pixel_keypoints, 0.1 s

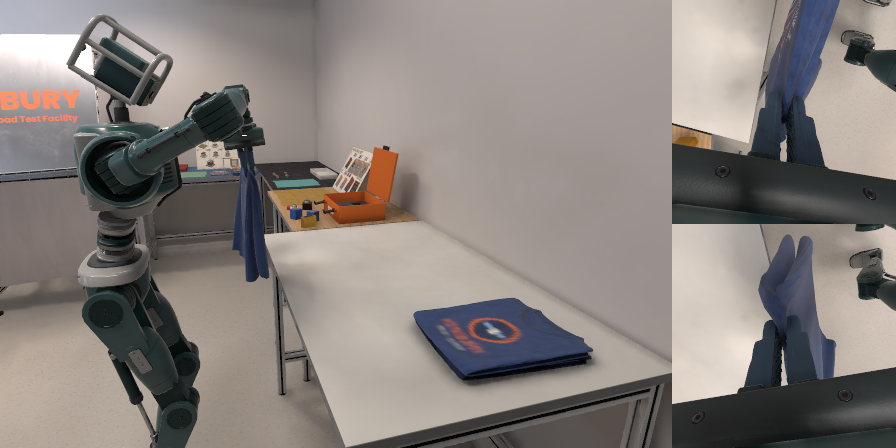R -247 -147 1227, 11 94 31, -95 19 -23, 7. L -300 -203 1415, 12 94 31, -95 20 -24, 7. Base. Camera 581, -1 -96 -28

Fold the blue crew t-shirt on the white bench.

R407373506417434505411436507 L403364506407419507412418505 B500500500
